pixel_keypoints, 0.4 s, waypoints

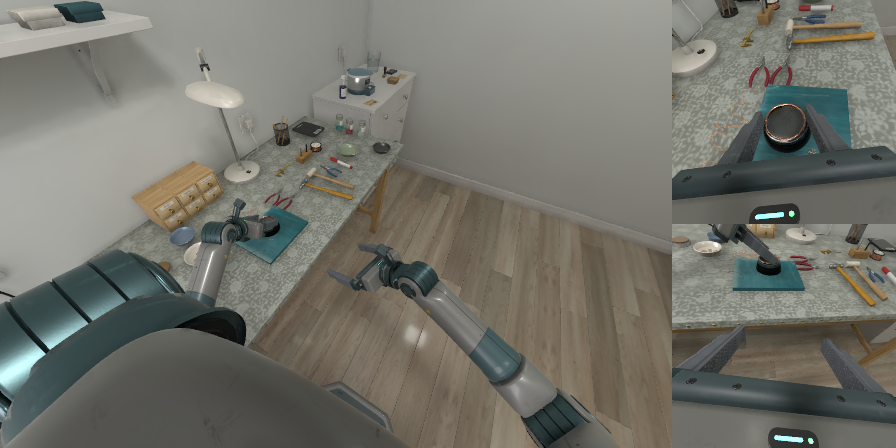R 36 113 757, -58 -6 81, 71 -53 47, 128. L -266 -14 903, 20 -17 96, 97 19 -17, 69. Camera 733, 0 -66 -76

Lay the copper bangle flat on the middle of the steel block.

R537564500 L411501499443497497416488501
